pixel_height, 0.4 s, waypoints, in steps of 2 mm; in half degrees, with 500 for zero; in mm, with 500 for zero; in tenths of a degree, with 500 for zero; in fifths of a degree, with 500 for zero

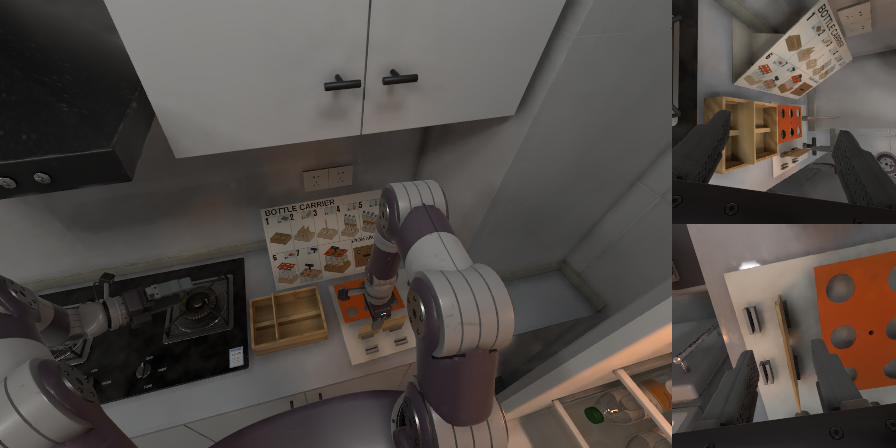R 107 806 397, 0 100 0, -27 0 96, 49. L -389 666 392, 66 43 62, 58 -82 -5, 94. Base. Head -16 47. Camera 1747, 0 73 69, 100 0 0

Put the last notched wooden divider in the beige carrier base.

R383318451500500500477 L180291540 B500500500
